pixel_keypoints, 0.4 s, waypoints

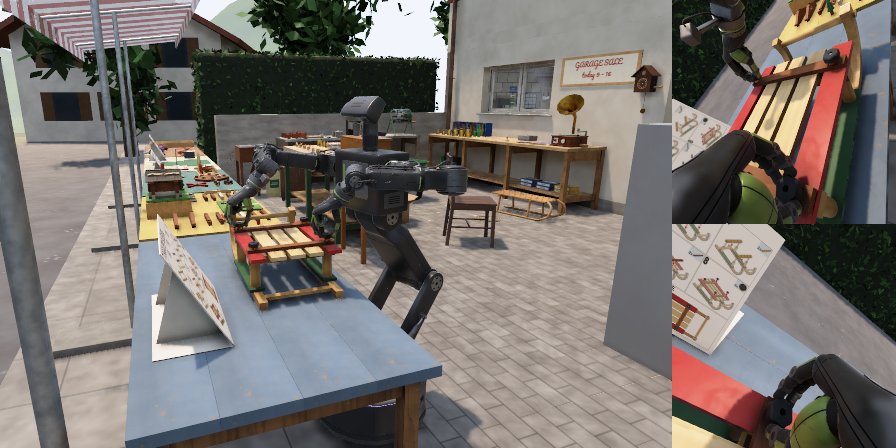R -343 -2 1648, 0 97 25, -96 7 -26, 24, tips 16 27 124, 24 66 125, 6 66 125, -10 42 56, -22 41 51. L -29 32 1504, 0 96 26, 91 10 -39, 23, tips 15 -27 124, 26 -65 126, 5 -66 125, -10 -42 56, -22 -42 51. Base. Camera 592, 0 -97 -25

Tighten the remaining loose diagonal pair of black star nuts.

R402448499407499492400497507t504533486i497481493m499484493r500501499l501500500 L490459500491514497488511503t503466486i494520492m500517492r500501500l501501501 B500500500
